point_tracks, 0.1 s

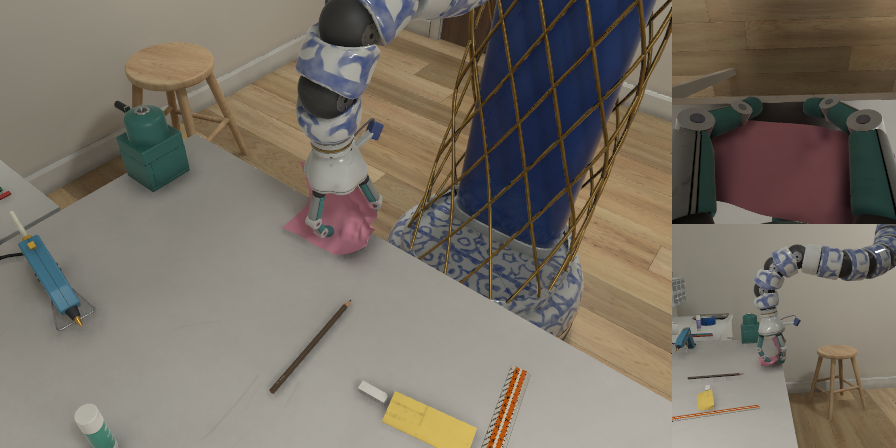R 8 -12 879, 8 64 76, 33 70 -63, 46, tips 0 -32 146, 26 15 147, -26 16 145. Camera 618, 1 -72 -69
0: (333.8, 159.9, 0.787)
1: (333.5, 201.3, 0.899)
2: (347.5, 230.7, 0.858)
3: (0.000, -0.032, 0.146)
4: (0.026, 0.015, 0.147)
5: (-0.026, 0.016, 0.145)

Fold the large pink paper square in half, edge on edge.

0: (331.7, 163.1, 0.787)
1: (333.5, 201.5, 0.901)
2: (348.0, 232.3, 0.859)
3: (0.000, -0.033, 0.146)
4: (0.027, 0.015, 0.146)
5: (-0.028, 0.016, 0.147)
